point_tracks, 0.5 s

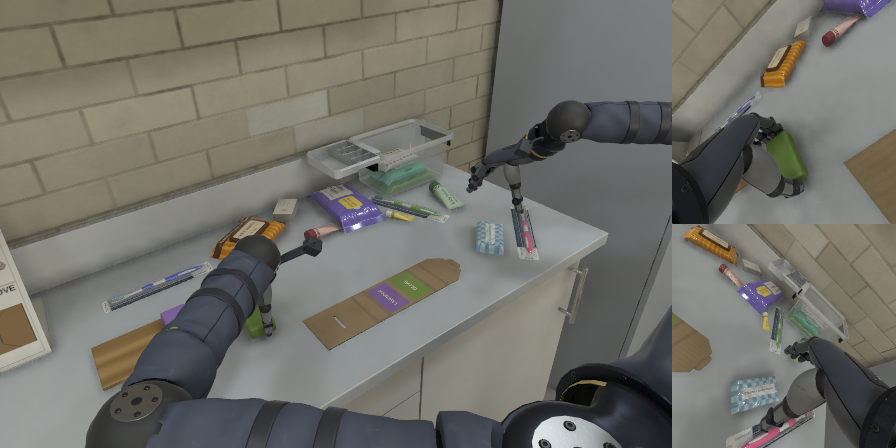R 338 -57 986, 3 83 56, -63 -42 65, 96, tips 15 -12 123, 21 106 124, 4 106 125, -13 107 122, -28 104 102. L -144 168 858, 6 85 52, 49 43 -76, 73, tips 16 -4 125, 21 -92 125, 4 -92 125, -13 -92 122, -27 -90 109. Base. Camera 600, -6 -85 -52
0: (503.6, 144.0, 0.919)
1: (517.8, 206.9, 0.948)
2: (471.2, 186.1, 1.024)
3: (0.015, -0.012, 0.123)
4: (0.021, 0.106, 0.124)
5: (0.004, 0.106, 0.125)
6: (-0.013, 0.107, 0.122)
7: (-0.028, 0.104, 0.102)
10: (247.3, 261.3, 0.795)
11: (267.1, 328.7, 0.823)
12: (248.8, 299.6, 0.893)
13: (0.016, -0.004, 0.125)
14: (0.021, -0.092, 0.125)
15: (0.004, -0.092, 0.125)
16: (-0.013, -0.092, 0.122)
17: (-0.027, -0.090, 0.109)
base: (0.000, 0.000, 0.000)

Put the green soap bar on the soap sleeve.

0: (503.6, 144.0, 0.919)
1: (517.8, 206.9, 0.948)
2: (471.3, 186.0, 1.024)
10: (252.8, 237.0, 0.775)
11: (271.3, 304.5, 0.808)
12: (255.0, 281.0, 0.867)
13: (0.015, -0.022, 0.124)
14: (0.021, -0.083, 0.126)
15: (0.004, -0.085, 0.124)
16: (-0.013, -0.088, 0.122)
